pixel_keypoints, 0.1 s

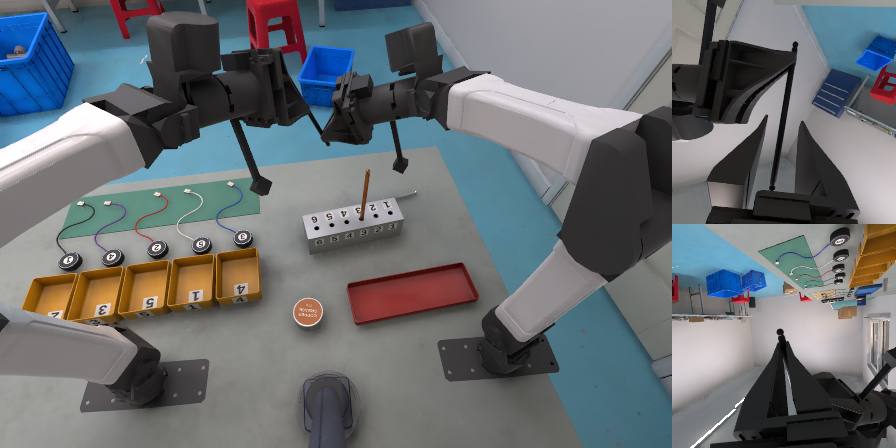R -15 -160 639, -90 7 43, -17 86 -48, 7. L -66 -184 568, 58 -44 68, -81 -23 54, 38. Camera 635, 0 -58 -81

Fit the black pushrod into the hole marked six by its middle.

R554349500492362498489374503 L412353532455327525478329530
